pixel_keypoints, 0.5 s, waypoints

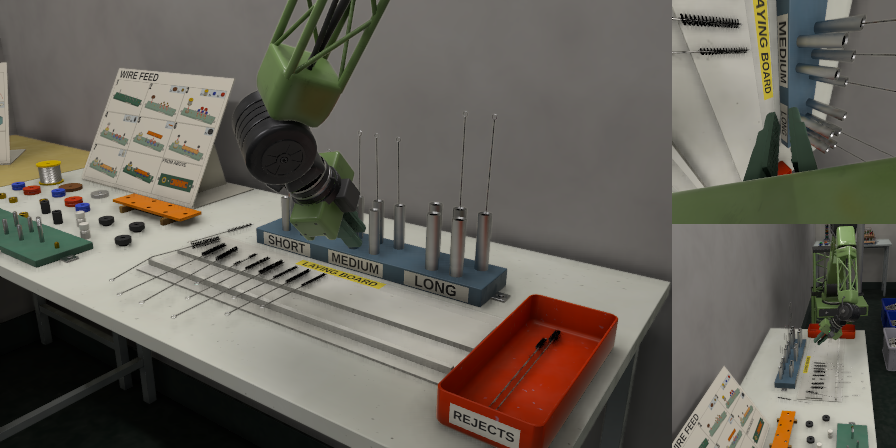R 33 21 935, 45 52 72, 24 -85 47, 14. Base. Camera 1206, -1 -94 -33

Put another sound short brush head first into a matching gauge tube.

R437491497484561496474540503 B500500500
